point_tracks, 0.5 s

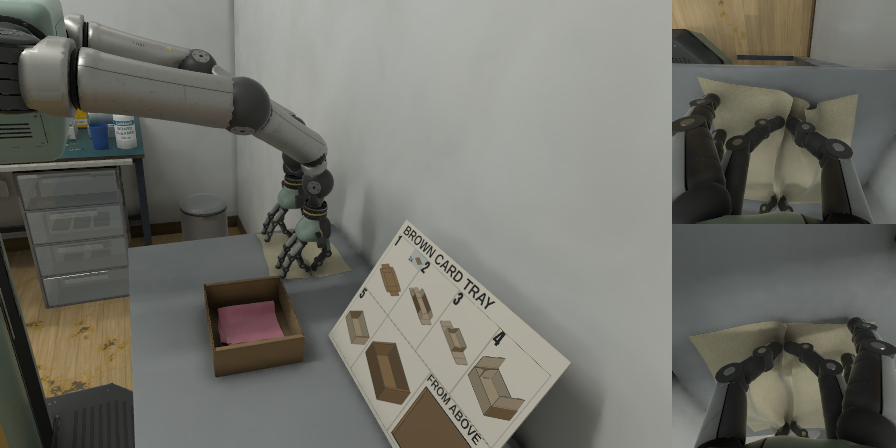R -67 108 1215, -10 89 45, -94 6 -34, 0, tips 0 -11 145, 23 77 145, 0 6 147, -23 77 145. L -128 23 1370, -9 89 44, 94 -7 33, 0, tips 0 11 145, 23 -77 145, 0 -6 147, -23 -78 145. Base. Camera 670, 8 -89 -45
0: (313.0, 223.7, 1.161)
1: (312.8, 264.4, 1.218)
2: (305.5, 265.1, 1.212)
3: (0.000, -0.011, 0.145)
4: (0.023, 0.077, 0.145)
5: (0.000, 0.006, 0.147)
6: (-0.023, 0.077, 0.145)
10: (293.3, 193.2, 1.317)
11: (294.6, 230.6, 1.373)
12: (288.0, 231.1, 1.367)
13: (0.000, 0.011, 0.145)
14: (0.023, -0.077, 0.145)
15: (0.000, -0.006, 0.147)
16: (-0.023, -0.078, 0.145)
base: (0.000, 0.000, 0.000)

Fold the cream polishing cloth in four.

0: (313.9, 204.7, 1.139)
1: (313.7, 247.1, 1.196)
2: (306.2, 247.7, 1.189)
3: (0.000, -0.003, 0.142)
4: (0.023, 0.078, 0.145)
5: (0.000, -0.006, 0.141)
6: (-0.023, 0.078, 0.145)
10: (293.7, 175.9, 1.294)
11: (295.0, 214.6, 1.351)
12: (288.3, 215.1, 1.344)
13: (0.000, 0.003, 0.142)
14: (0.023, -0.078, 0.145)
15: (0.000, 0.006, 0.142)
